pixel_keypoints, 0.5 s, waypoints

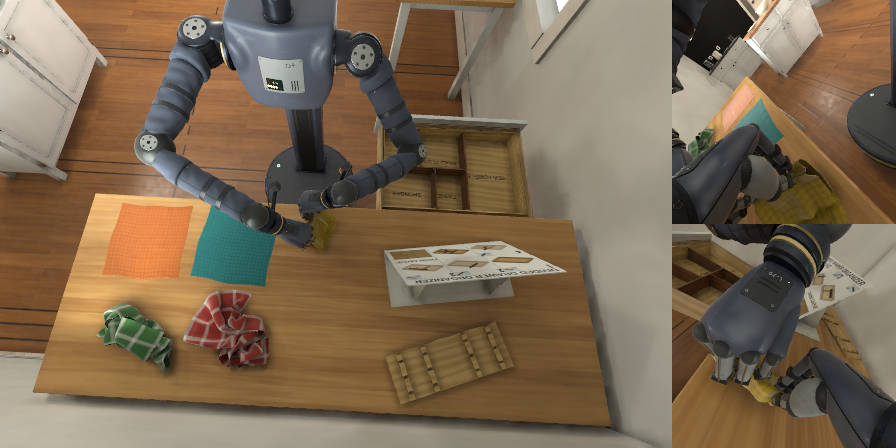R -102 35 1011, 6 24 97, 96 24 -12, 0, tips 16 38 126, 22 52 126, 4 51 126, -13 47 122, -28 49 110. L -77 -49 1039, -2 39 92, 96 25 -9, 1, tips 14 -33 125, 20 -48 125, 4 -50 126, -13 -47 122, -28 -49 109. Base. Camera 1202, 1 -30 -95

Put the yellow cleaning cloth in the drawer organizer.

R465492438467505445474506446t501520493i497487495m501495497r500500500l500500500 L472437441477466448474466447t502483495i500509497m501504498r500501500l500500500 B500500500
